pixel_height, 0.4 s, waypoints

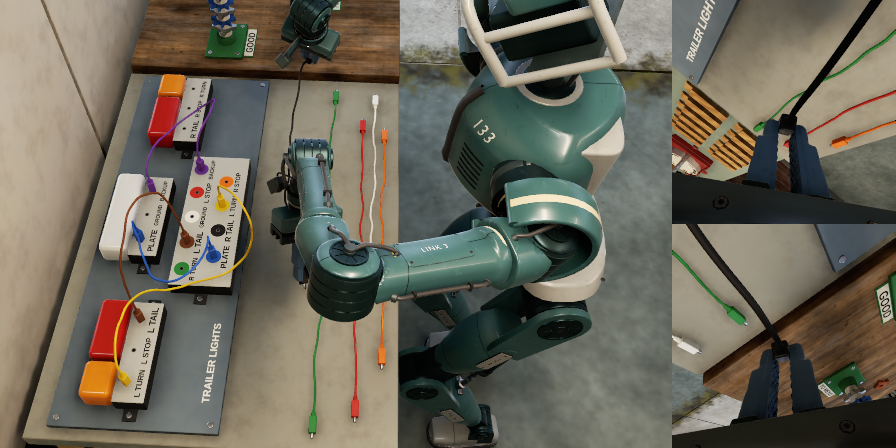R -49 1062 1163, -2 91 42, -91 -20 37, 12. L -51 1062 628, -6 87 -49, 88 28 39, 12. Base. Camera 1214, 0 83 57, 100 0 0

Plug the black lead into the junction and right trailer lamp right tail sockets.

R253048192463522525488 L274238184535470529488
